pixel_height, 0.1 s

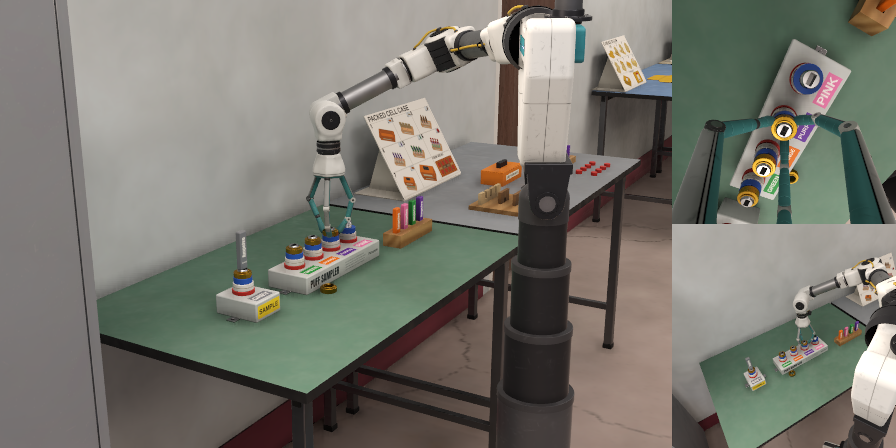R -26 699 2265, 0 100 0, 79 0 -61, 33, tips 0 -22 199, 20 12 199, -20 12 199. Base. Camera 795, 0 29 96, 100 2 0

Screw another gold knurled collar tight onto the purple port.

R329229096500565500485t500522493i473486489m527480488 B500500500
